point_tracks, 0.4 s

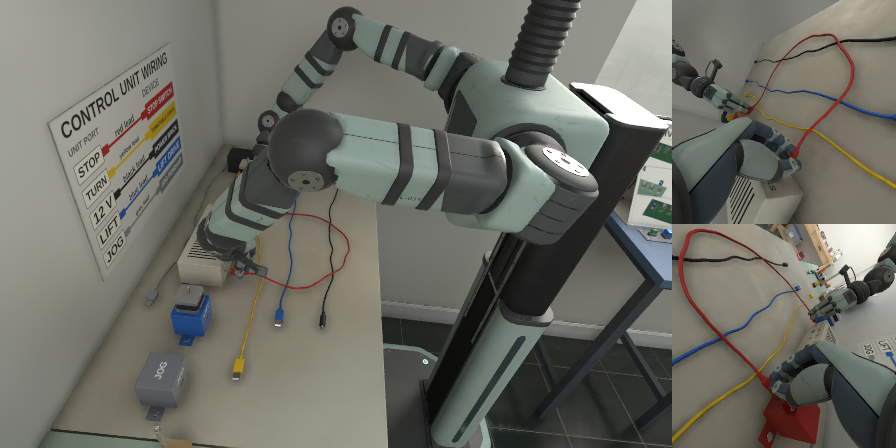R -198 -60 1054, -24 75 62, -3 63 -78, 0, tips 13 35 103, 20 42 104, 5 43 104, -8 35 49. L -201 100 849, -23 76 61, -24 56 -79, 5, tips 14 -31 105, 19 -49 105, 4 -49 107, -8 -36 47. Base. Camera 660, 11 -78 -61
0: (266.4, 162.2, 0.980)
1: (261.0, 198.2, 1.062)
2: (259.7, 202.6, 1.047)
3: (0.013, 0.035, 0.103)
4: (0.020, 0.042, 0.104)
5: (0.005, 0.043, 0.104)
6: (-0.008, 0.035, 0.049)
10: (245.7, 227.5, 0.776)
11: (238.0, 273.9, 0.839)
12: (243.1, 266.1, 0.860)
13: (0.014, -0.031, 0.105)
14: (0.019, -0.049, 0.105)
15: (0.004, -0.049, 0.107)
16: (-0.008, -0.036, 0.047)
base: (0.000, 0.000, 0.000)

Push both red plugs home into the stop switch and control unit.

0: (265.7, 161.9, 0.980)
1: (260.3, 197.9, 1.062)
2: (259.0, 202.3, 1.046)
3: (0.013, 0.035, 0.105)
4: (0.020, 0.042, 0.105)
5: (0.005, 0.046, 0.106)
6: (-0.008, 0.034, 0.055)
10: (242.7, 227.3, 0.775)
11: (235.5, 272.9, 0.840)
12: (239.5, 266.7, 0.856)
13: (0.015, -0.051, 0.096)
14: (0.018, -0.040, 0.102)
15: (0.004, -0.038, 0.101)
